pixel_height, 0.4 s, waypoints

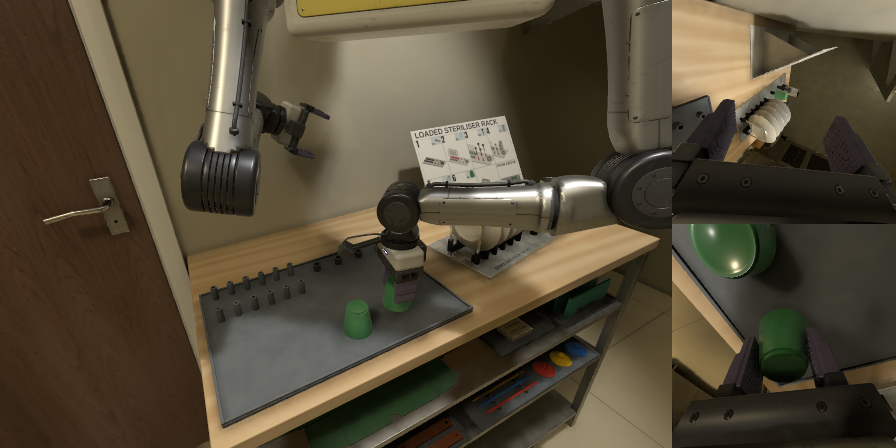R 98 401 515, 0 100 0, -24 0 97, 47. L -64 165 851, 76 45 48, 44 -89 14, 94. Base. Camera 474, -3 45 89, 100 6 0

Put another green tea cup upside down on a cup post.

R448223166500496500490 L314134310
